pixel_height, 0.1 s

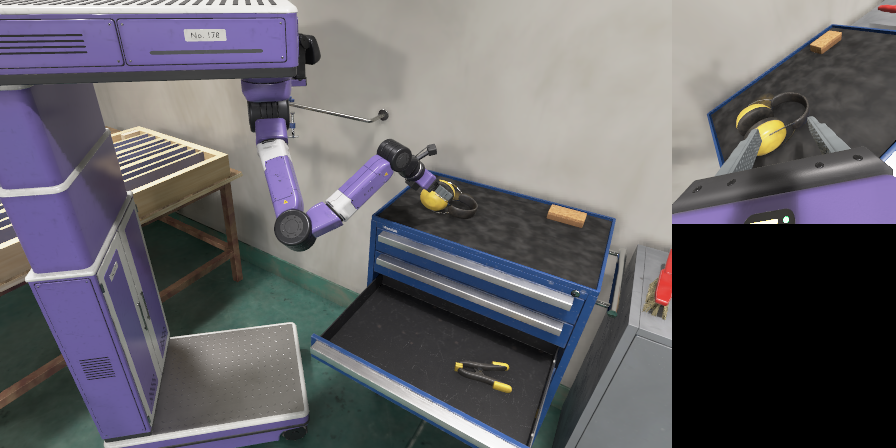R 336 605 1209, 65 61 45, 47 13 -87, 77. Camera 1015, 1 52 85, 100 -1 0

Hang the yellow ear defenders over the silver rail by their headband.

R445190406493501491500
